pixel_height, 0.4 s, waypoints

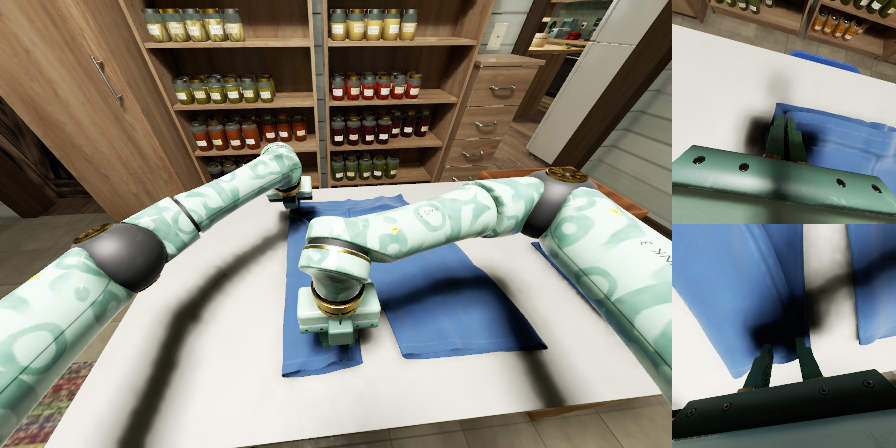R 4 404 146, 1 100 -9, 100 -1 8, 32. L -119 406 523, -3 87 50, 100 -2 8, 3. Base. Head -6 43. Camera 436, 0 68 73, 100 0 0

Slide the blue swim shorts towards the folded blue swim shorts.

R338340020501500501503 L294203029500500500497 B500500500 E500500
